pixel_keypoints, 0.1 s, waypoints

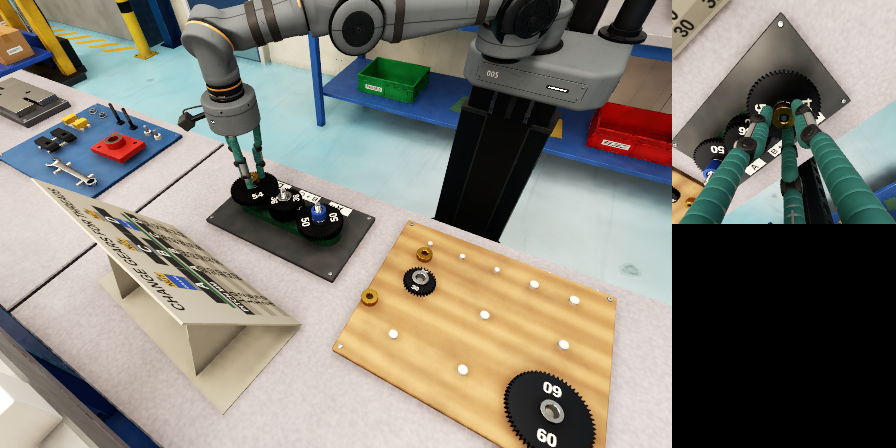R -193 -110 784, 4 66 75, -85 -38 37, 30. Base. Camera 1436, -5 -66 -75

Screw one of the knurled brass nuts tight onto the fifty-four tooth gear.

R402360503417436497414420507 B500501500
